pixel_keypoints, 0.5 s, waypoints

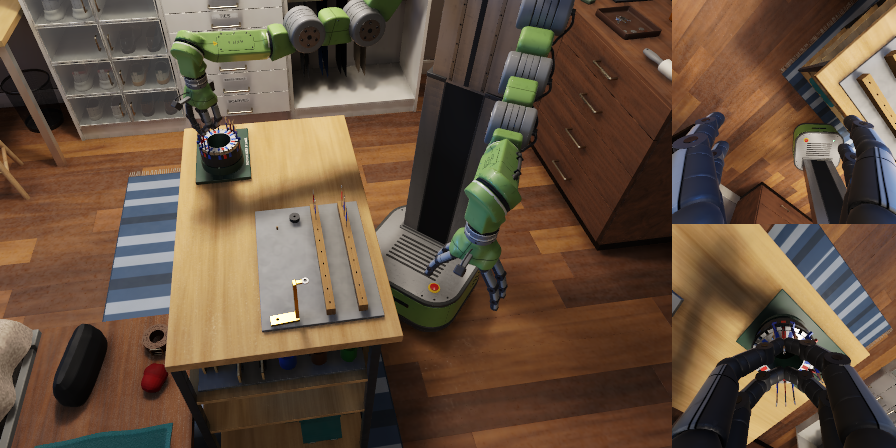R -378 -280 1500, -2 66 75, -81 -45 37, 0, tips 19 -5 145, 18 6 146, -18 4 145, -18 -5 145. L 268 120 1071, 0 68 74, -82 -43 39, 126, tips 18 74 147, 18 -74 147, -18 -74 147, -18 74 147. Base. Camera 1908, 0 -68 -74

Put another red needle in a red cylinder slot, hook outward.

R363306503373360503368357503t500497500i500503500m500503500r500497500 L639529500 B500500500
